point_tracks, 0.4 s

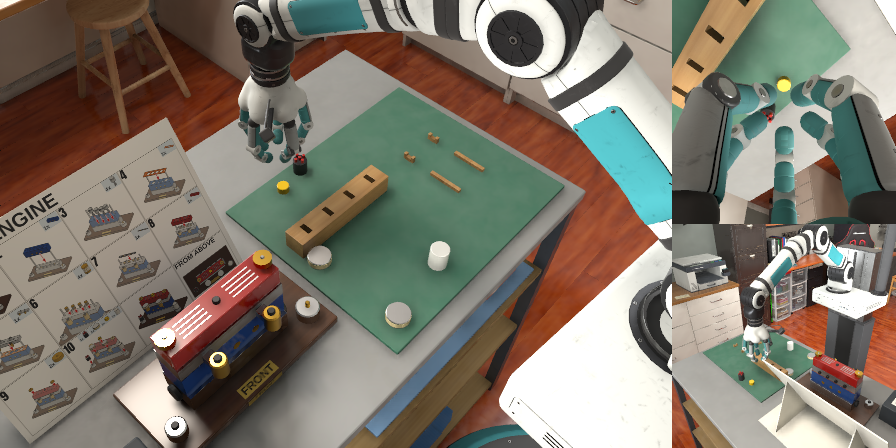R -100 -130 1113, -1 63 78, -58 -64 51, 31, tips 0 -24 146, 22 -7 146, 14 19 146, -13 19 147, -22 -7 147. Base. Camera 951, 1 -63 -78
0: (271.0, 89.7, 1.020)
1: (283.9, 154.6, 1.100)
2: (267.9, 137.3, 1.126)
3: (0.000, -0.024, 0.146)
4: (0.022, -0.007, 0.146)
5: (0.014, 0.019, 0.146)
6: (-0.013, 0.019, 0.147)
7: (-0.022, -0.007, 0.147)
base: (0.000, 0.000, 0.000)

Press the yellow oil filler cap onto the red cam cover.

0: (275.1, 104.9, 1.095)
1: (288.1, 163.8, 1.177)
2: (270.7, 148.4, 1.201)
3: (0.000, -0.023, 0.146)
4: (0.022, -0.007, 0.147)
5: (0.014, 0.019, 0.147)
6: (-0.014, 0.020, 0.147)
7: (-0.023, -0.007, 0.147)
